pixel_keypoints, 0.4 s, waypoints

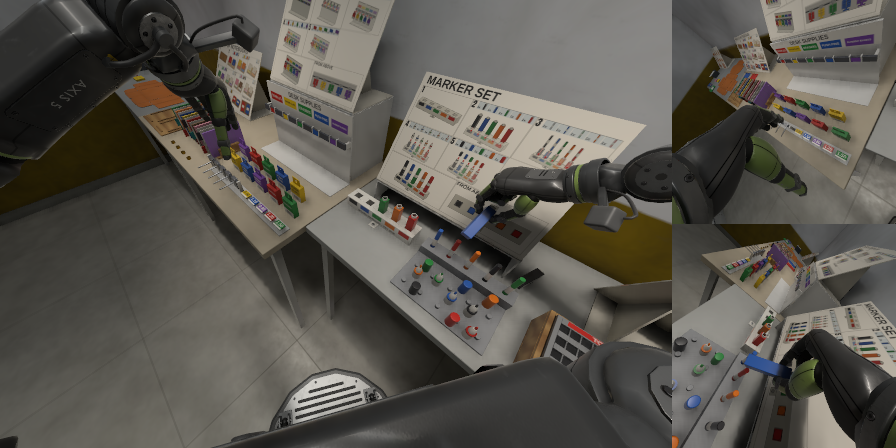R 321 -22 474, -4 52 85, -67 -65 37, 7, tips 15 32 124, 15 62 125, 7 45 63, -10 42 56, -22 41 51. L -212 -172 445, 0 66 75, 22 74 -64, 96, tips 15 12 123, 21 -106 124, 4 -106 125, -13 -107 122, -28 -104 102. Base. Camera 523, 0 -66 -75

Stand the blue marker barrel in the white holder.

R614397612602452603595445597t501512497i502487496m500500500r499501499l500500500 L366263502390393501395350501 B500500500
